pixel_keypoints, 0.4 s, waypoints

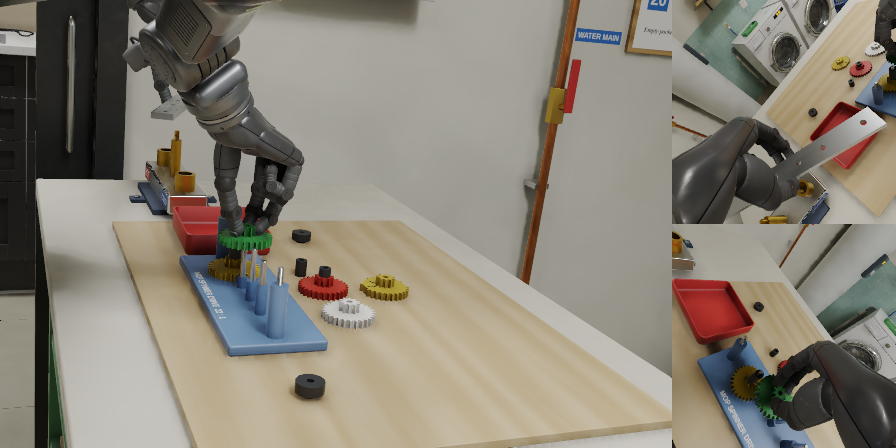R -97 -2 905, -11 95 29, 66 -15 74, 9, tips 15 33 124, 23 58 125, 5 57 125, -10 42 56, -22 42 51. L -214 -176 1152, -10 96 28, -99 -10 -4, 23, tips 15 -27 124, 24 -65 125, 6 -65 125, -10 -43 56, -22 -42 51. Base. Camera 355, 10 -96 -28

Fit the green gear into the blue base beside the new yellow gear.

R417372508402534511415529504t502515495i499493498m501493497r500500500l501499501 L351177500336308500356311500t502480494i499513496m500509497r500500500l500500500 B500500500
